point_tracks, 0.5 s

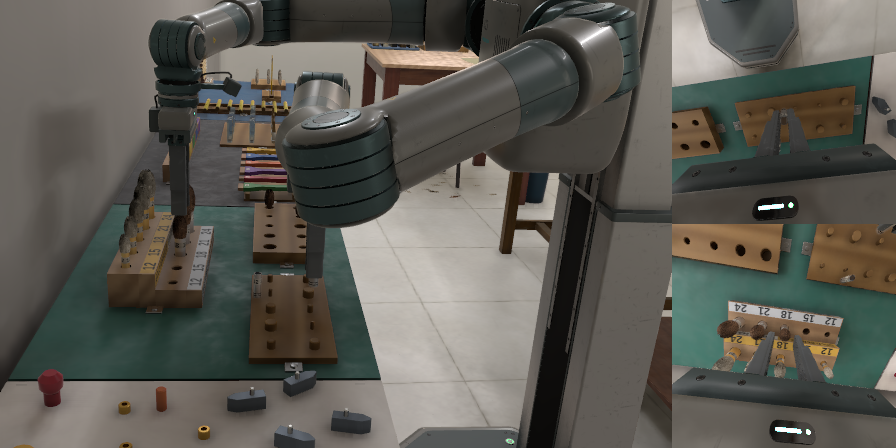R -258 -34 1217, -5 94 34, 9 35 -93, 36. L -34 65 1117, -5 94 35, 9 35 -93, 14. Base. Camera 522, 5 -94 -34
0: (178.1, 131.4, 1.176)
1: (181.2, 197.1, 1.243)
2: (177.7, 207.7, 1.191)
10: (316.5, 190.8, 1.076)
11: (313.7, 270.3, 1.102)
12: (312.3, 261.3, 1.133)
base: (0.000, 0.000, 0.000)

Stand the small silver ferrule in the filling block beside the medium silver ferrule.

0: (215.1, 97.1, 1.259)
1: (216.3, 160.3, 1.326)
2: (214.4, 168.8, 1.274)
10: (258.2, 166.4, 1.093)
11: (256.8, 243.5, 1.125)
12: (256.9, 238.7, 1.144)
